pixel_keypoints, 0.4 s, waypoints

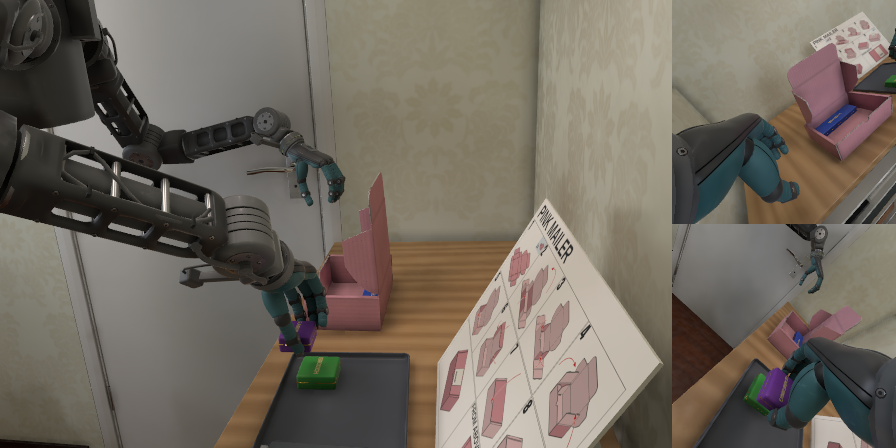R -49 154 773, 29 90 32, 15 -37 92, 46, tips 14 13 124, 21 74 125, 4 74 125, -12 68 121. L -36 -60 1268, 17 98 9, -87 11 47, 44, tips 15 -17 124, 21 -76 125, 4 -76 125, -12 -77 122. Base. Camera 1283, -7 -96 -28

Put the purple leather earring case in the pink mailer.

R454497691472603696479581669t501513498i500493499m500496499r500500500 L475384500471463501497458499t500500500i500501500m500500500r500500500 B500500500
